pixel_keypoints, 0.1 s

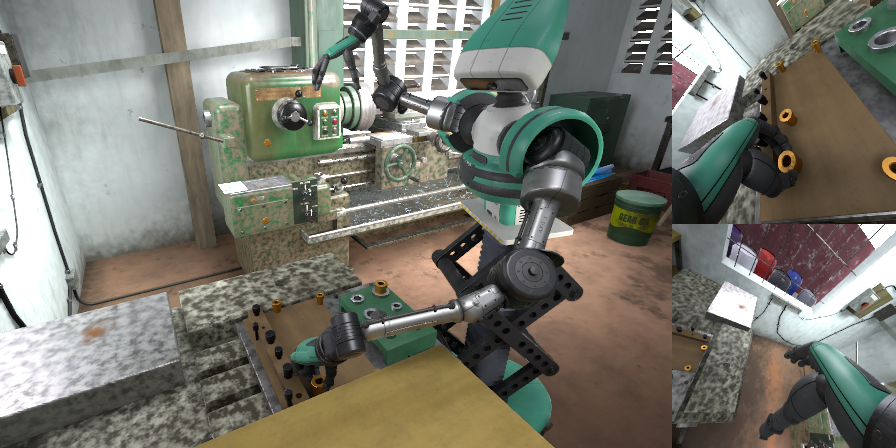R 4 -397 1103, 0 91 41, -99 5 -9, 96, tips 15 -12 123, 21 106 124, 4 106 125, -13 107 122, -28 104 102. L -35 331 816, 1 91 41, 66 31 -69, 26, tips 15 -25 124, 24 -66 125, 6 -67 125, -10 -40 61, -21 -40 55. Base. Camera 683, -1 -91 -42

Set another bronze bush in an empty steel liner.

R500224500 L485652510492725516482713503t502484496i499508498m500508497r500500498l500500499 B500500500
